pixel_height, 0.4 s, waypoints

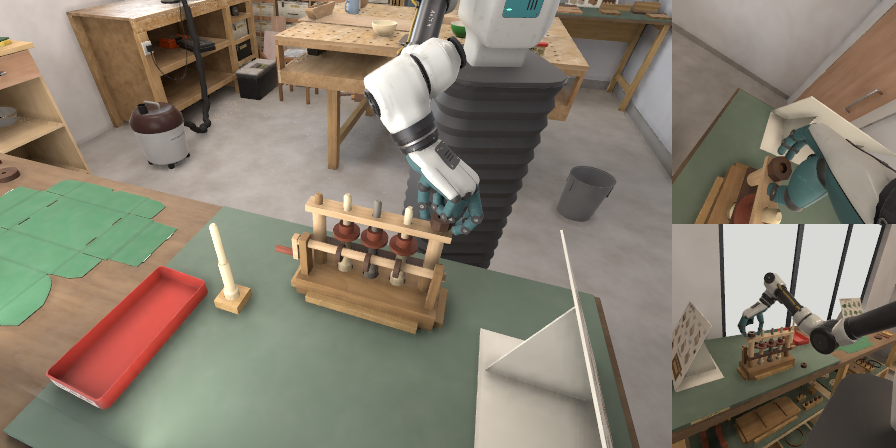R 179 372 457, 0 100 0, 85 0 -52, 42, tips 16 18 125, 24 76 125, 6 75 125, -9 41 60, -22 40 55. Base. Camera 607, 0 65 76, 100 -1 0

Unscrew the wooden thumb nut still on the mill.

R443217235500602499501t498499500i500500500m500500500r499500503l500500502 B500500500
